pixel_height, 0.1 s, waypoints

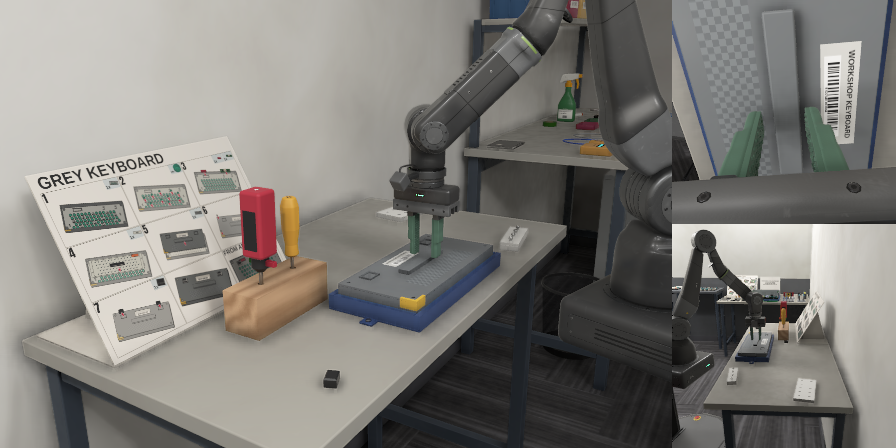R 157 377 1102, 0 100 0, -83 0 56, 32. Base. Camera 448, -1 28 96, 100 2 0

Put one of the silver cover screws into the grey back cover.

R452235076500500500488 B500501500
